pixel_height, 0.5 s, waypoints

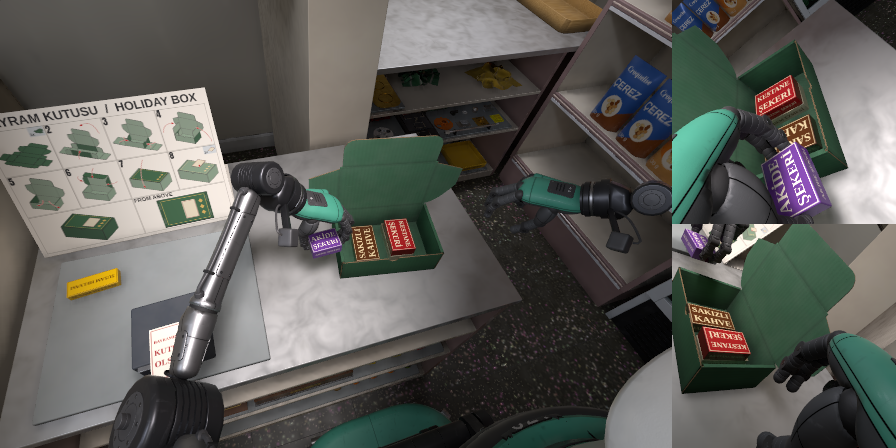R 365 532 406, -25 96 15, -82 -29 50, 46, tips 15 17 124, 24 77 126, 6 77 125, -10 40 66, -21 39 60. L 8 577 372, 1 100 -1, -94 0 -33, 55, tips 15 -12 124, 24 -81 125, 6 -82 125, -10 -43 56, -22 -42 51. Base. Camera 696, 4 81 58, 100 -5 0

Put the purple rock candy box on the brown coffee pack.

R502218163500500500501t500500500i500499500m500500500r500501499l500500500 L369220110501521500485t501484498i499508500m500507499r500500500l500500500 B500500500
